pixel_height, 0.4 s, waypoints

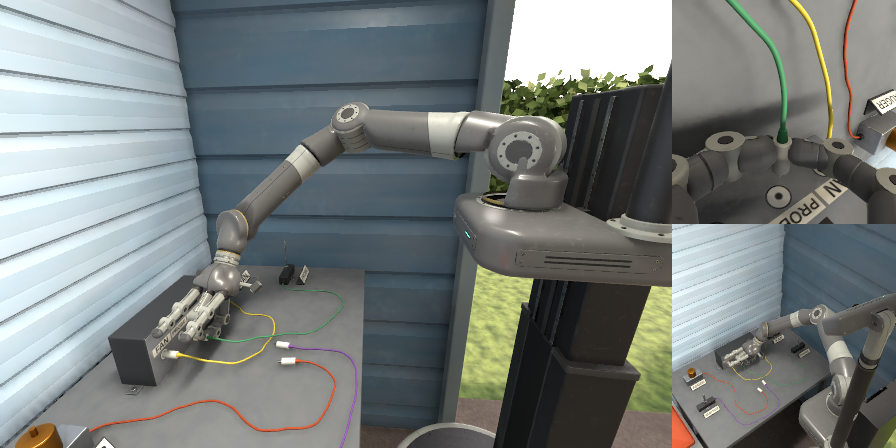R -313 463 573, -19 78 -59, -8 -61 -78, 6, tips 0 -17 156, 30 126 156, 0 12 159, -30 123 158. Base. Camera 509, -1 31 95, 100 2 0

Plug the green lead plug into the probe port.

R193336049500500501494t500516491i500499500m500475482r500503497
